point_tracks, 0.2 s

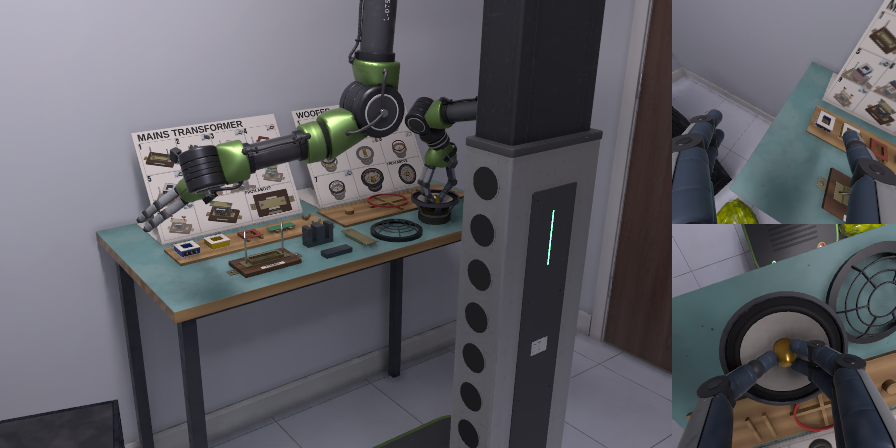R 275 -76 1878, -7 94 33, -92 7 -38, 12, tips 0 -15 144, 12 14 146, -12 14 146. L -343 -33 1432, -63 41 66, 53 -40 75, 126, tips 0 75 145, 12 -74 147, -12 -74 147. Base. Camera 659, -1 -94 -35
0: (440.2, 152.8, 1.838)
1: (440.0, 195.1, 1.884)
2: (429.9, 195.7, 1.872)
3: (0.000, -0.015, 0.144)
4: (0.012, 0.014, 0.146)
5: (-0.012, 0.014, 0.146)
10: (199.7, 181.2, 1.353)
11: (195.1, 194.4, 1.487)
12: (145.7, 220.9, 1.377)
13: (0.000, 0.075, 0.145)
14: (0.012, -0.074, 0.147)
15: (-0.012, -0.074, 0.147)
base: (0.000, 0.000, 0.000)

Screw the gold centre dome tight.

0: (440.4, 153.5, 1.833)
1: (438.6, 196.2, 1.875)
2: (431.3, 195.2, 1.878)
3: (0.000, 0.012, 0.130)
4: (0.012, -0.006, 0.136)
5: (-0.012, -0.008, 0.135)
10: (199.7, 181.2, 1.353)
11: (195.2, 194.4, 1.487)
12: (145.7, 220.9, 1.378)
